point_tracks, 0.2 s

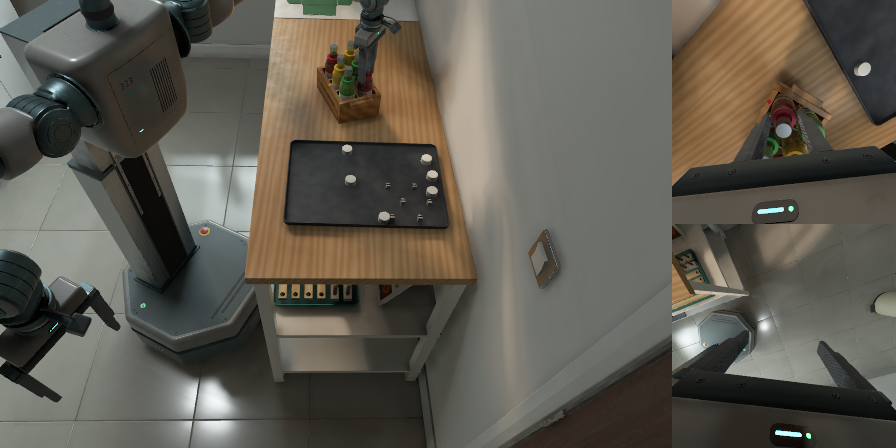R -432 228 795, -4 59 81, -45 71 -54, 128. L 99 -493 1528, -4 60 80, -49 69 -54, 52. Base. Camera 1941, 4 -59 -80
0: (50.2, 327.6, 0.698)
1: (112.7, 320.7, 0.835)
2: (48.3, 396.1, 0.754)
10: (368.6, 39.5, 1.432)
11: (360.0, 78.6, 1.509)
12: (369.9, 67.3, 1.548)
base: (0.000, 0.000, 0.000)

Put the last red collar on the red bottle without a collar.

0: (50.3, 327.5, 0.698)
1: (112.8, 320.7, 0.835)
2: (48.4, 396.0, 0.754)
10: (368.6, 38.7, 1.430)
11: (360.1, 77.8, 1.507)
12: (370.0, 66.6, 1.545)
